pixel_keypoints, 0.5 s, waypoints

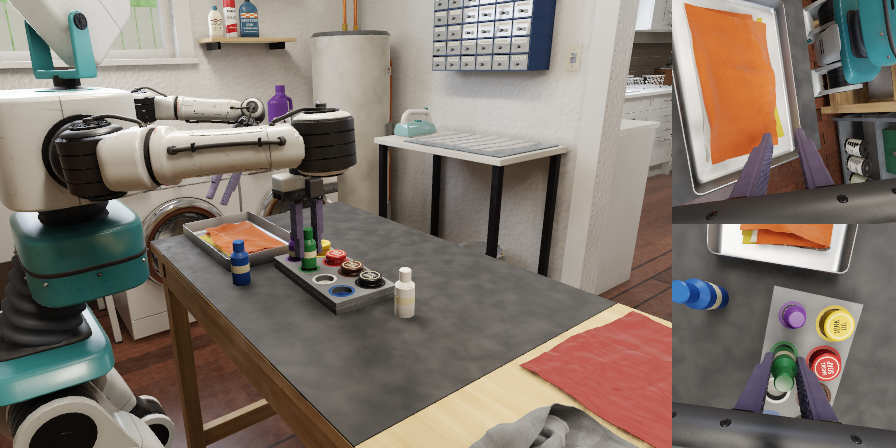R -59 53 1048, 3 95 31, 82 -20 53, 32. L -316 -70 1322, -35 93 -14, -70 -35 -62, 32. Base. Camera 448, -3 -95 -31

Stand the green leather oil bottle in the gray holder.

R469459502463544504481537500 L398399500373454500390465500 B500500500
